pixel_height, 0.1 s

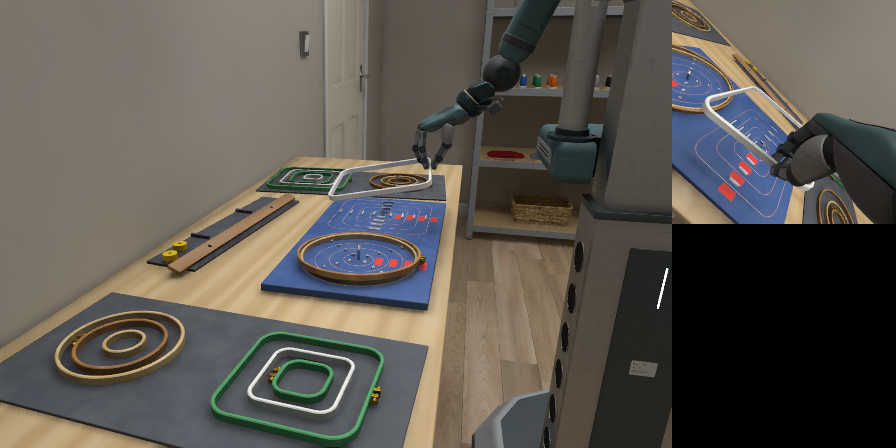R 211 257 1115, -10 99 2, -98 -11 19, 0, tips 15 39 124, 22 54 126, 4 55 125. Base. Camera 400, 0 34 94, 100 0 0

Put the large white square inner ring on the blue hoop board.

R429162143500500500501t502514495i498490496m500493496 B511500500
